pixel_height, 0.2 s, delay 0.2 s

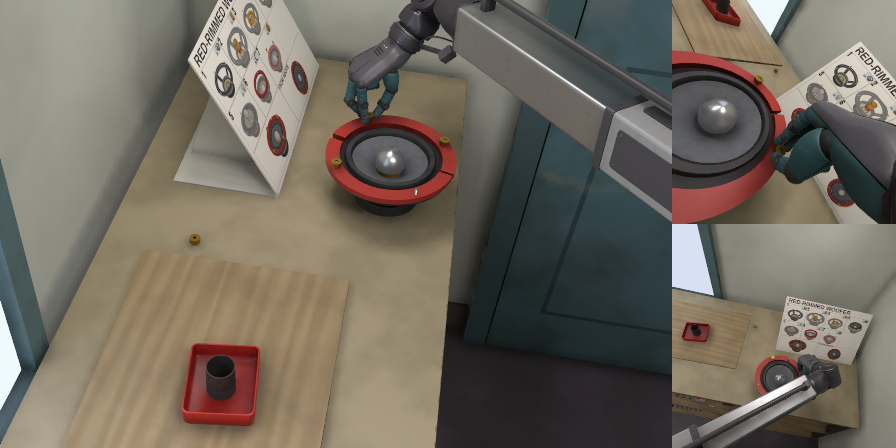R 124 944 1264, 1 100 0, -93 1 -38, 9, tips 17 36 121, 23 60 122, 6 60 122, -8 30 75, -17 31 65. Base. Camera 1059, 5 70 72, 100 -7 0

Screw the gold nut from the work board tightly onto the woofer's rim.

R369112115501597499491t501518492i498491497m500490496r500499495l501499495 B500500500
